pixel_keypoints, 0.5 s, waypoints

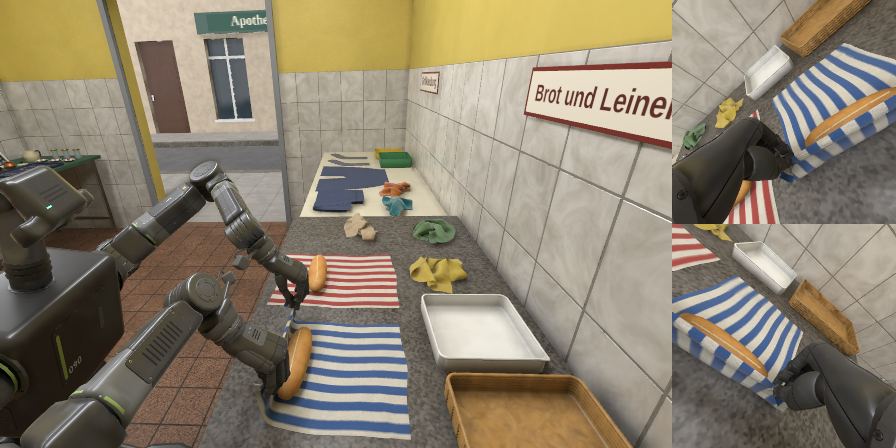R -123 295 630, 3 91 41, 100 0 -6, 0, tips 16 38 125, 21 50 126, 2 48 124, -13 47 122, -28 49 110. L -107 201 837, 2 91 41, -100 -1 6, 0, tips 15 -46 124, 22 -56 127, 2 -49 126, -12 -47 122, -28 -48 110. Base. Camera 604, -3 -91 -41

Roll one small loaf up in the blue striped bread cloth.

R446656498446730498456731498t504537481i497479490m502493496r500500500l500501500 L466556498466617498474617497t504467481i497525489m503511494r500499500l500500500
